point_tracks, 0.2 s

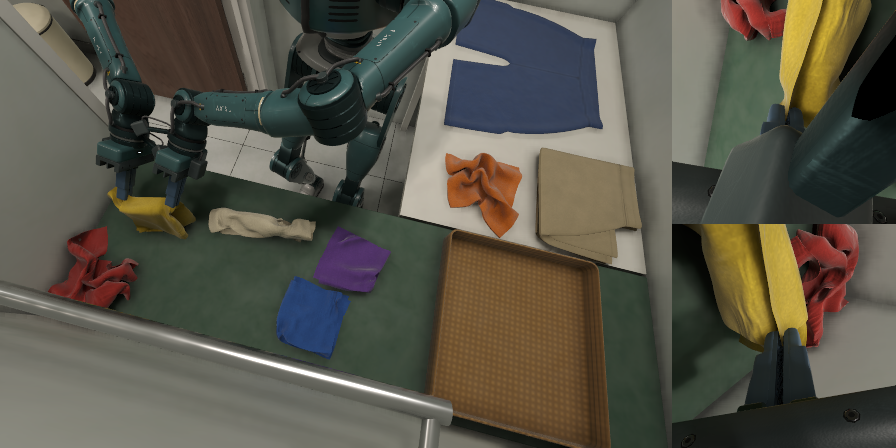R -468 -68 682, -35 84 41, -10 40 -91, 2. L -354 -52 667, -42 81 41, 11 -41 91, 2. Base. Camera 1530, 5 -36 -93
0: (127.9, 140.6, 0.633)
1: (127.3, 190.6, 0.692)
2: (120.0, 193.7, 0.672)
10: (183.8, 149.1, 0.618)
11: (174.6, 197.5, 0.677)
12: (168.7, 200.9, 0.658)
base: (0.000, 0.000, 0.000)

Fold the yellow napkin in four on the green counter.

0: (131.1, 139.2, 0.640)
1: (129.7, 188.7, 0.698)
2: (123.3, 191.5, 0.680)
10: (187.2, 147.2, 0.626)
11: (177.7, 195.4, 0.685)
12: (172.5, 198.5, 0.667)
